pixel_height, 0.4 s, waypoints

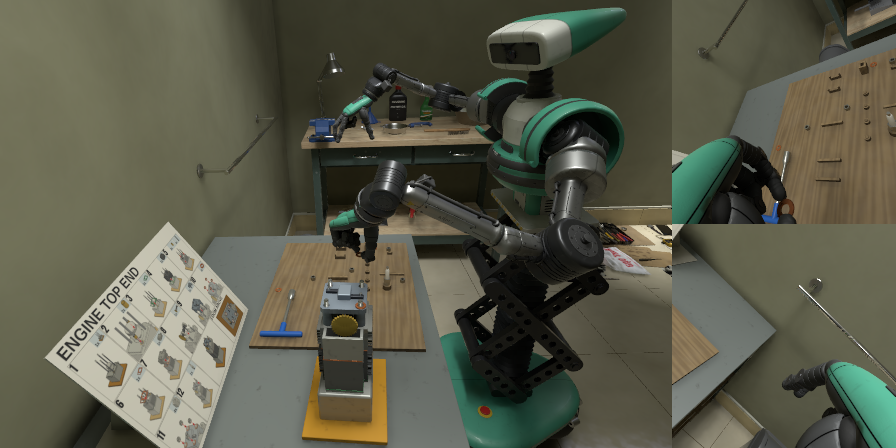R 49 325 1306, 0 100 -1, -99 -1 -13, 96, tips 15 -13 123, 23 104 125, 6 106 125, -10 40 66, -22 39 59. L 30 416 683, -2 100 1, 52 2 -86, 5, tips 18 -32 106, 19 -60 108, 6 -45 65, -10 -43 57, -22 -41 52. Base. Camera 646, -2 44 90, 100 4 0

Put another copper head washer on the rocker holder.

R353137321t500500500i500501500r500500500l501500499 L359261273500488500495t500498499i500504499m500500501r500501501l500500501 B500500500
